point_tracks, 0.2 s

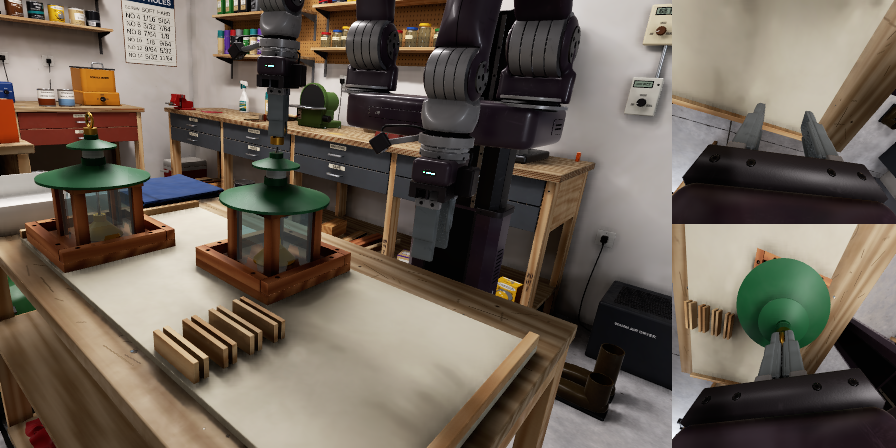R -107 -174 791, -7 95 31, 20 -29 94, 6. L 133 28 603, -7 95 31, 52 -23 82, 52. Base. Camera 1175, 7 -95 -31
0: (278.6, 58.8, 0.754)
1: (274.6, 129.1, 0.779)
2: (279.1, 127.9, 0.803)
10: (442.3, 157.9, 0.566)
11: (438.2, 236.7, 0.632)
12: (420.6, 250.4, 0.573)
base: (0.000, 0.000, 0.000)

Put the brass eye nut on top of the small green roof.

0: (278.2, 62.0, 0.756)
1: (274.8, 131.8, 0.784)
2: (278.3, 130.9, 0.802)
